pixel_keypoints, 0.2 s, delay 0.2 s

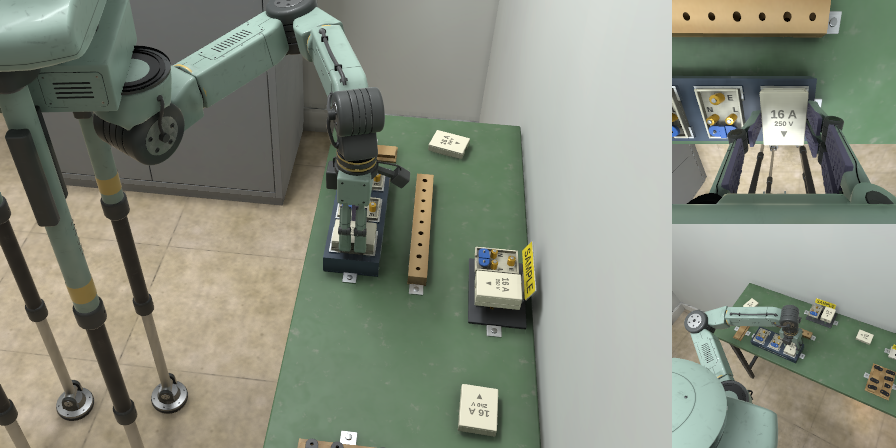R 32 9 1319, 0 72 69, -13 69 -71, 53. Base. Camera 993, 1 -72 -70

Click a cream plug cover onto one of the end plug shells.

R519435506520494503515533508 B500500500
